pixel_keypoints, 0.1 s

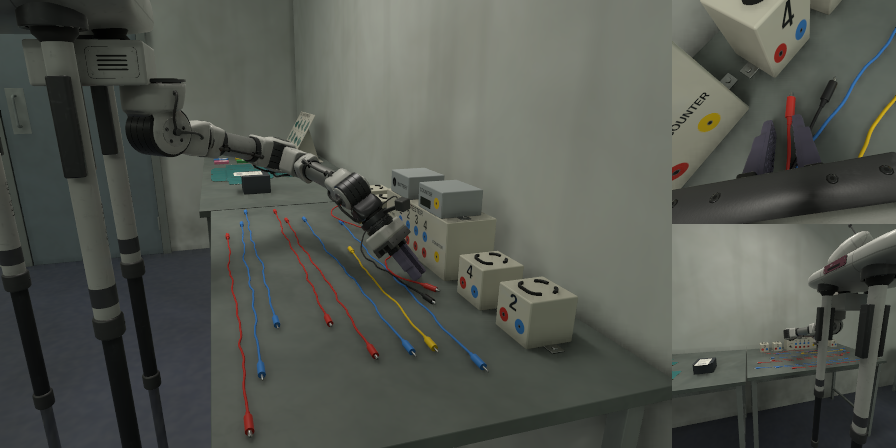R 175 103 984, 62 78 -8, -45 27 -85, 21. Base. Camera 1239, -1 -96 -29

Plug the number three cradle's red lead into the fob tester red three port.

R552496497586562492578571495 B500500500
